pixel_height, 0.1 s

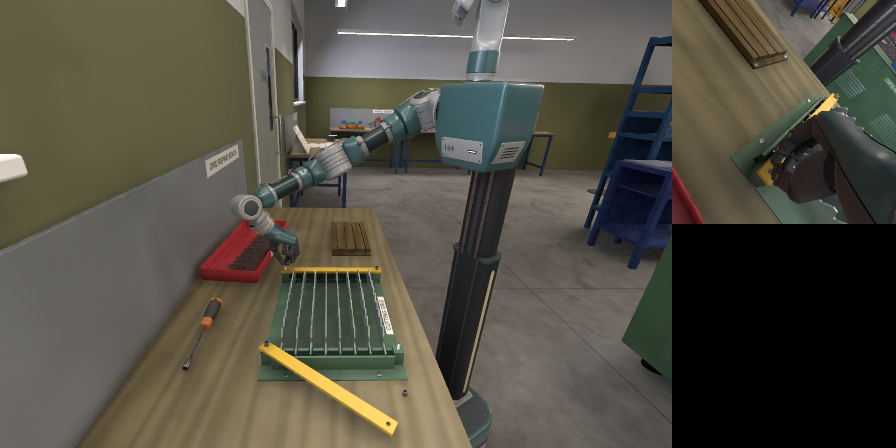R -151 478 857, 0 100 0, 93 0 38, 0, tips 15 39 123, 23 54 125, 5 53 125, -10 43 56, -22 41 51. Base. Camera 553, 1 38 93, 100 -2 0

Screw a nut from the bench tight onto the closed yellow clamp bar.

R284261072500498500500t501511496i499494497m500495497r500500500l500500500 B500500500
